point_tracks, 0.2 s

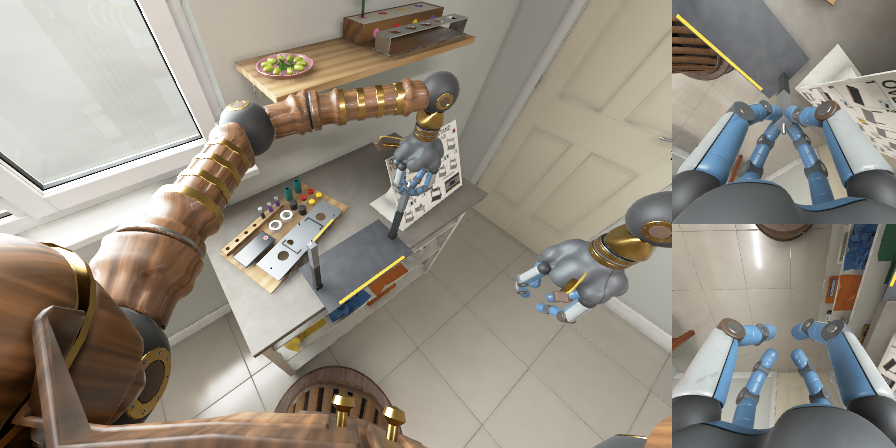R 480 166 575, 0 61 79, 19 -78 60, 38, tips 0 -29 179, 28 0 179, 0 29 178, -28 0 179. L 222 -112 753, 0 61 80, -59 -64 49, 14, tips 0 17 177, 17 0 177, 0 -17 177, -17 0 178. Base. Camera 807, 0 -61 -79
0: (579.2, 270.0, 0.480)
1: (543.0, 305.5, 0.558)
2: (535.3, 282.0, 0.593)
3: (0.000, -0.029, 0.179)
4: (0.028, 0.000, 0.179)
5: (0.000, 0.029, 0.178)
6: (-0.028, 0.000, 0.179)
10: (417.4, 154.3, 0.658)
11: (402.9, 183.4, 0.762)
12: (411.1, 189.8, 0.745)
13: (0.000, 0.017, 0.177)
14: (0.017, 0.000, 0.177)
15: (0.000, -0.017, 0.177)
16: (-0.017, 0.000, 0.178)
base: (0.000, 0.000, 0.000)

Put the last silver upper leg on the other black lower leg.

4: (0.029, 0.000, 0.178)
5: (0.000, 0.028, 0.178)
6: (-0.028, 0.000, 0.178)
10: (417.1, 156.0, 0.663)
11: (404.3, 186.1, 0.763)
12: (409.2, 189.8, 0.753)
13: (0.000, -0.004, 0.164)
14: (-0.014, -0.002, 0.155)
15: (0.000, 0.015, 0.155)
16: (0.015, -0.002, 0.155)
